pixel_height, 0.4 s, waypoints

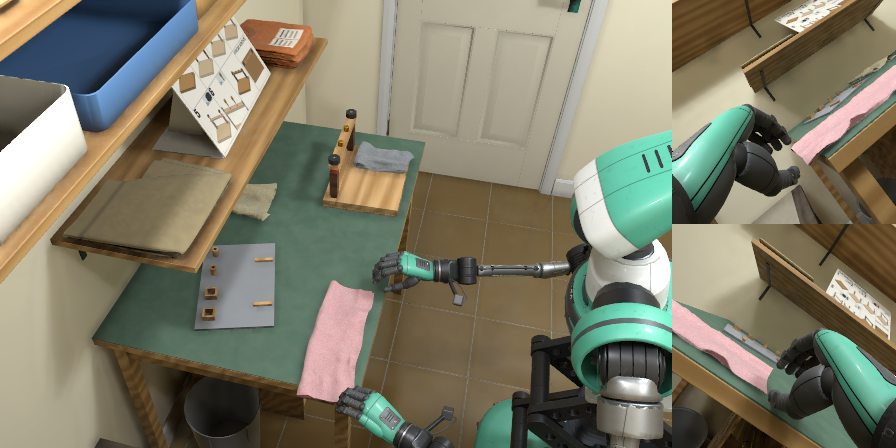R 128 1248 1133, -77 64 3, -64 -77 3, 29, tips 15 25 124, 21 69 125, 4 69 125, -12 70 122, -27 71 109. L 44 1250 773, -62 64 46, 50 77 -39, 30, tips 15 -24 124, 21 -69 125, 4 -69 125, -12 -69 121, -28 -72 109. Base. Camera 1286, 0 67 74, 100 0 0

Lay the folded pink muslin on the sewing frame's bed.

R415268071501480485501t500500500i500500500m500500500r500500500l500500500 L364425037505554504519t500510500i500490500m500491500r500490500l500490500 B500500500
